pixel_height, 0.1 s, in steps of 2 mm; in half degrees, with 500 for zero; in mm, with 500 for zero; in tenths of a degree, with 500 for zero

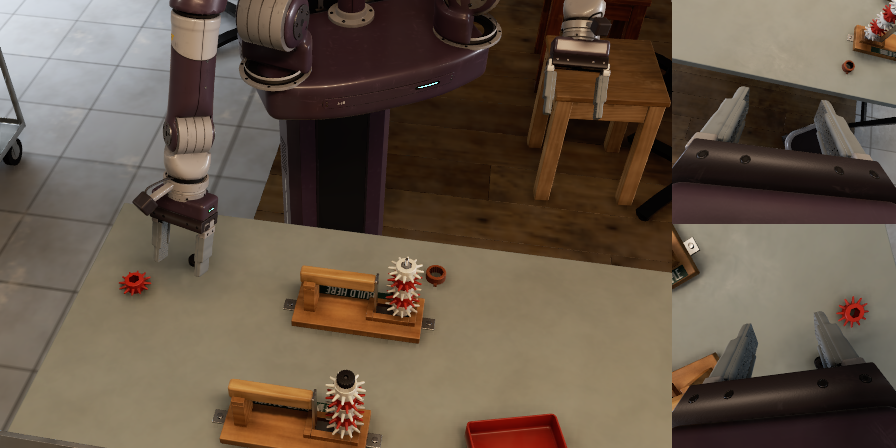R -246 1005 923, -13 95 -30, -91 0 42, 66. L 423 902 1190, -10 73 -68, -99 0 14, 76. Base. Camera 2001, 0 71 71, 100 -1 0

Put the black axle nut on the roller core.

R180251493507517494500 L572109550500500500500 B500500500
